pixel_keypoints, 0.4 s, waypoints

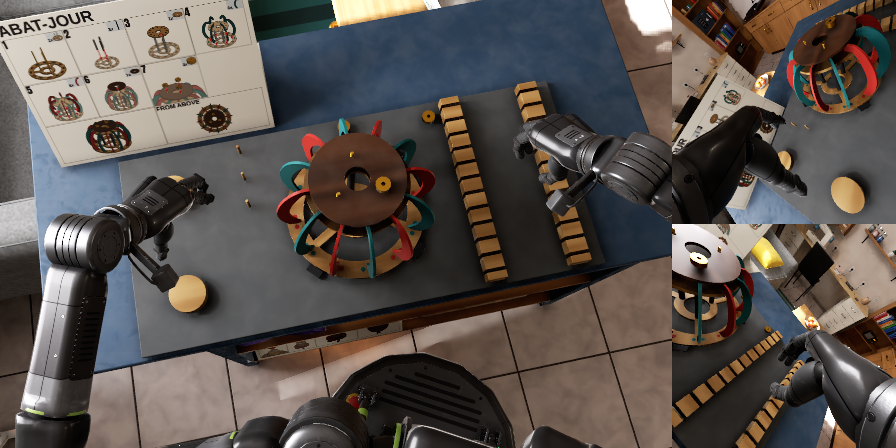R 316 -96 1014, 1 27 96, -53 -82 23, 36, tips 15 22 124, 23 72 125, 6 72 125, -10 40 66, -21 39 60. L -236 -1 992, 1 27 96, -55 81 -22, 96, tips 16 12 123, 23 -103 125, 6 -104 126, -10 -41 66, -22 -39 59. Base. Camera 1165, -1 -27 -96

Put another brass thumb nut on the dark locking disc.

R721363500708432500685386501t500500500i500500501m500501500r500500500l500500500 L342449501342524502380447499t499487501i501510500m500510499r500500500l500500500 B500500500
